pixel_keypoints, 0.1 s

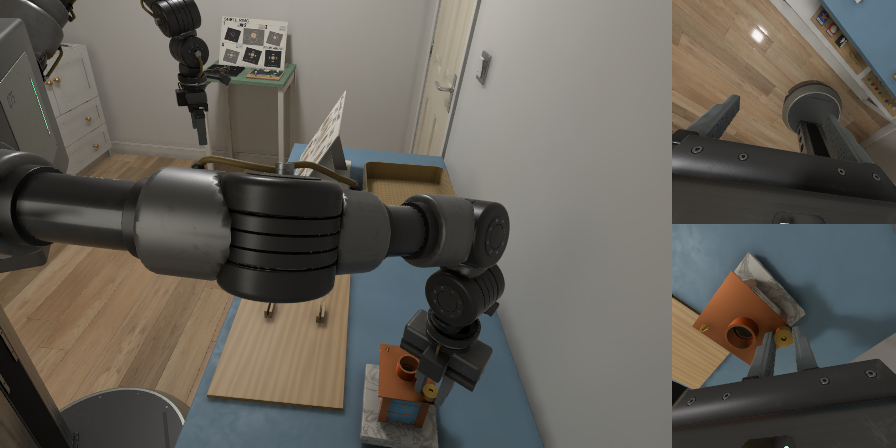R 144 251 615, -7 83 56, 79 39 -48, 23. L -370 -249 1102, -7 83 56, 40 54 -75, 110. Base. Camera 667, 7 -83 -56

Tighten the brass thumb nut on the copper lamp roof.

R611665500587731504601760496 B500500500
